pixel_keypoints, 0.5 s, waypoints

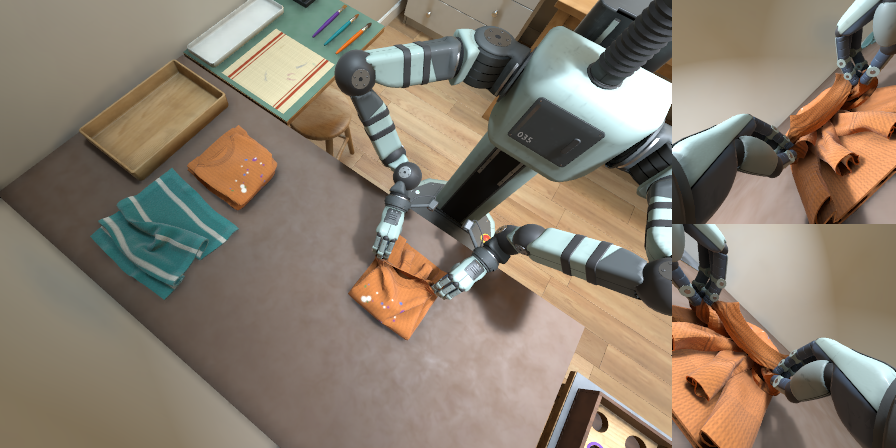R 126 75 833, -16 81 57, -36 49 -80, 0, tips 13 37 102, 17 48 105, 3 49 105, -10 44 102. L 249 155 809, -53 53 66, 57 -35 74, 0, tips 14 -38 102, 17 -48 105, 3 -46 104, -11 -43 102. Base. Camera 1616, 7 -37 -93

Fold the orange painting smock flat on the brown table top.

R563481505551537501549544501t502515493i500489496m500495498r500500500 L639556506601587503599593502t501487494i500511496m501504498r500499500 B500500500
